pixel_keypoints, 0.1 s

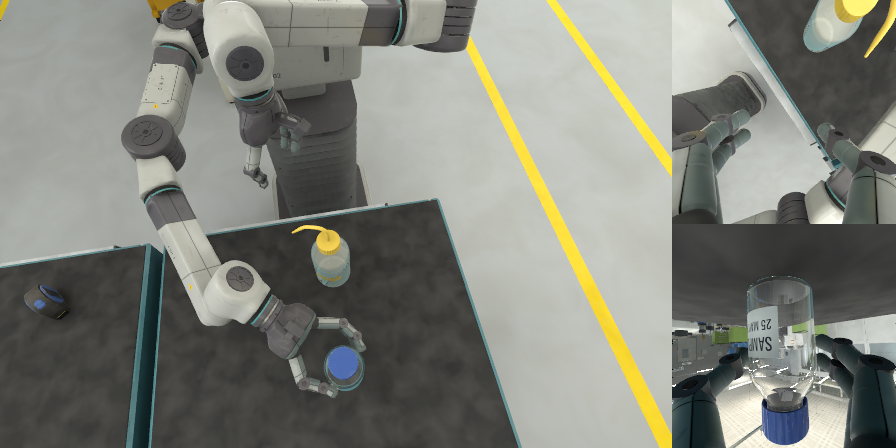R 13 248 633, 79 60 12, 52 -77 37, 69, tips 0 -45 145, 12 41 146, -12 41 146. L -109 -114 662, 5 46 88, -46 80 -39, 75, tips 0 46 145, 12 -45 146, -12 -45 147. Camera 747, -5 -46 -89

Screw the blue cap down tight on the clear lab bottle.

R451652499490754493522669505t500490500i500511500m500513500 L425334499425436498454377501t500500500i500500500m500500500
